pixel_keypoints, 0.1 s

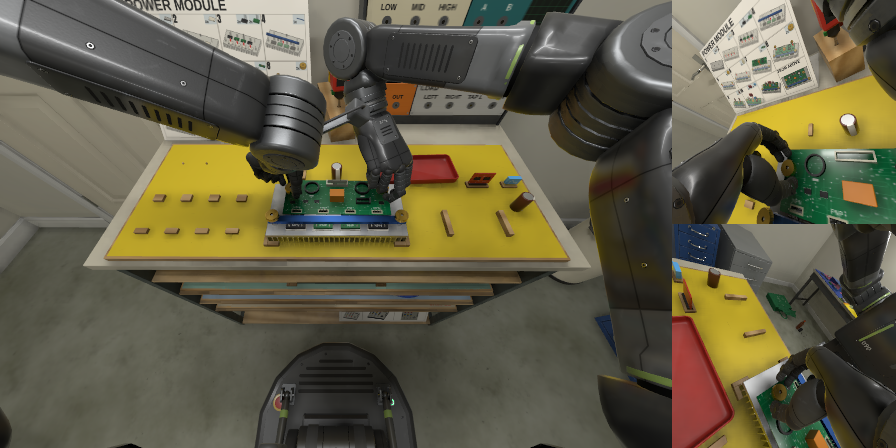R 94 -77 444, 0 54 84, 53 72 -46, 28, tips 15 25 124, 24 68 125, 6 69 126, -10 41 66, -21 39 59. L -90 -76 445, 0 53 85, 53 72 -45, 28, tips 15 -25 124, 24 -69 125, 7 -69 125, -10 -41 66, -22 -39 60. Base. Head 0 45. Camera 411, 0 -54 -84

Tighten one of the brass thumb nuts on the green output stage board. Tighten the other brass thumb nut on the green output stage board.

R560361499540431496553452502t500502500i500498500m500496499r500500500l500500499 L441363499458452502450431497t500497500i500502500m500502500r500500500l501500499 B500500500
